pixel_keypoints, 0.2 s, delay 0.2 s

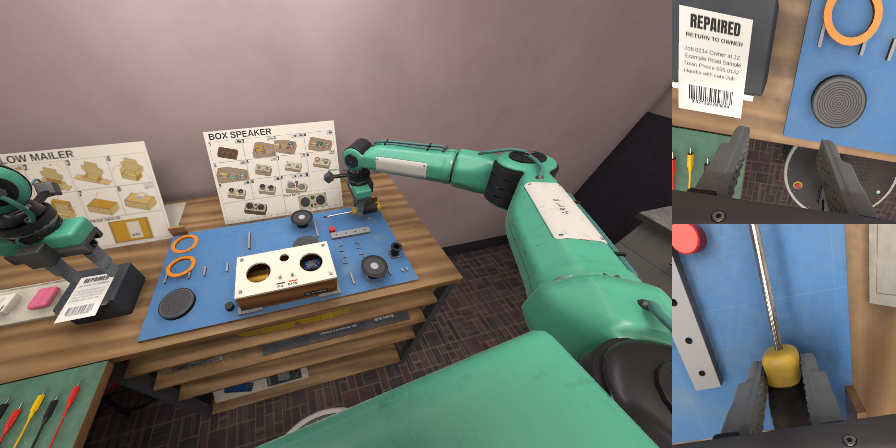R 76 -48 807, 6 71 71, -24 -68 70, 27. L -480 96 463, 0 72 69, 97 -17 17, 55. Base. Camera 573, 0 -72 -70

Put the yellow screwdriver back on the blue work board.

R521437506521483518520477494 L204508500 B500500500
